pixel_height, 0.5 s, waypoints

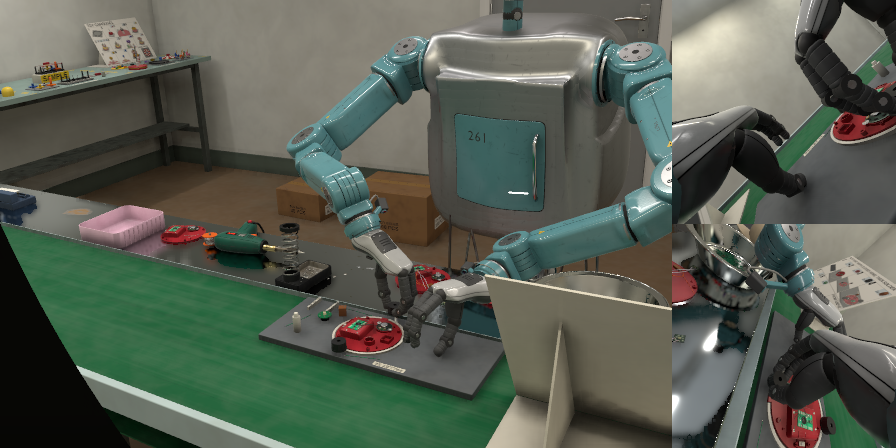R 70 578 1088, 0 100 0, 62 0 -79, 15, tips 14 30 124, 24 61 125, 6 59 125. L 110 577 955, -48 79 -38, 62 61 49, 57, tips 15 -12 124, 24 -84 125, 7 -84 126. Base. Camera 624, -2 36 93, 100 6 0

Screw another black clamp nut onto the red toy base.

R395308039497500496485t501518494i498491497m500492497 L426347037500500500511t502512500i500499500
